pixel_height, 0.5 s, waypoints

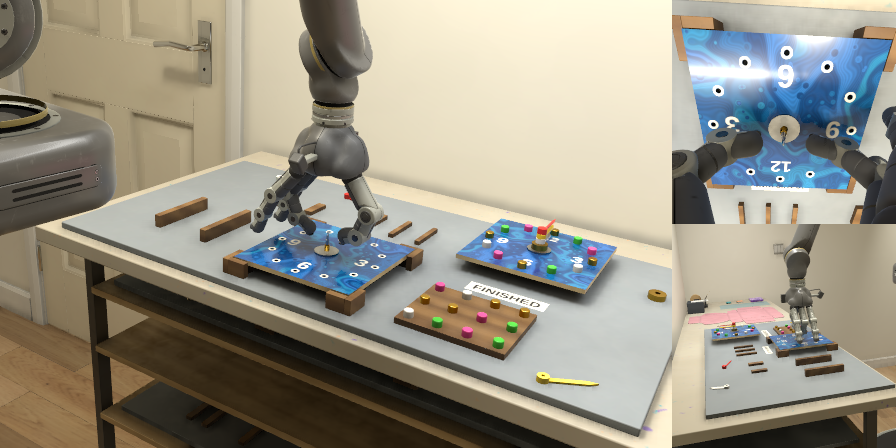R 10 423 1026, 1 100 0, -84 0 54, 42, tips 0 -33 157, 30 108 169, 0 32 160, -30 108 169. Base. Camera 487, 2 36 93, 100 -6 0

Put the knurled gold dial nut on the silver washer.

R327210105500500500499t500500500i500517488m500499499r500516489 B500500500
